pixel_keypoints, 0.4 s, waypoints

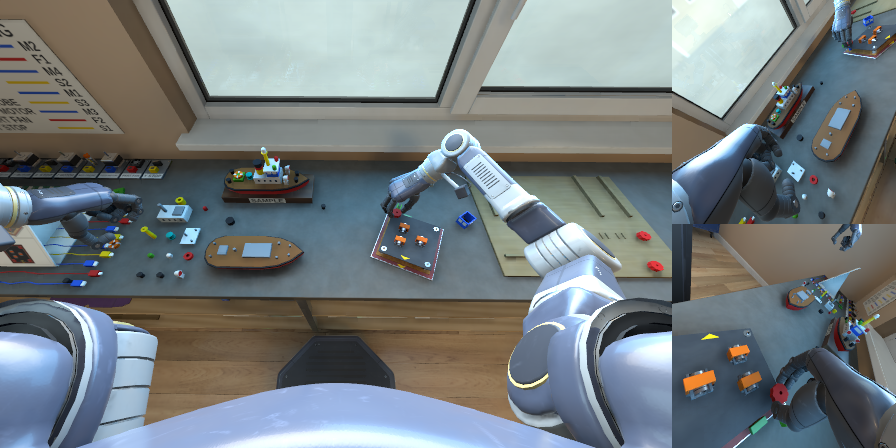R 188 -39 709, 1 54 84, -98 16 -10, 24, tips 15 29 124, 23 67 125, 6 67 125, -10 40 63, -21 40 57. L -420 11 466, 1 54 84, -48 74 -47, 21, tips 17 -22 107, 17 -72 108, 6 -43 74, -10 -40 66, -21 -39 60. Base. Head 0 57. Camera 631, 0 -54 -84

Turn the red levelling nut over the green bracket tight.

R570440500564484490557476509t501508498i499495499m500496499r500500496l500500496 L232448500279521497300494503t500500500i500500500m500500501r500500500l500501499 B500500500
